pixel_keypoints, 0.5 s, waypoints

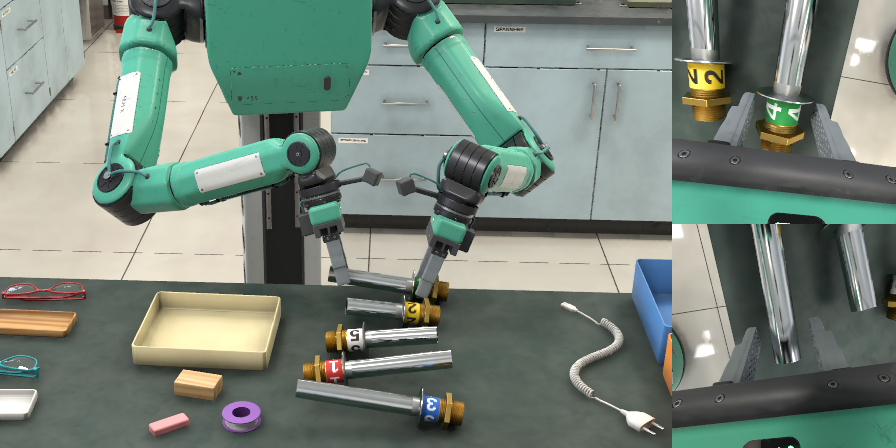R 11 82 1789, 26 96 9, -2 10 -99, 50. L 141 98 1788, -36 91 20, 4 -20 98, 58. Camera 874, 0 -91 -42

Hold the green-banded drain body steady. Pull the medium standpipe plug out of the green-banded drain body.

R484467500504571487503575514 L614488500585587484586591516
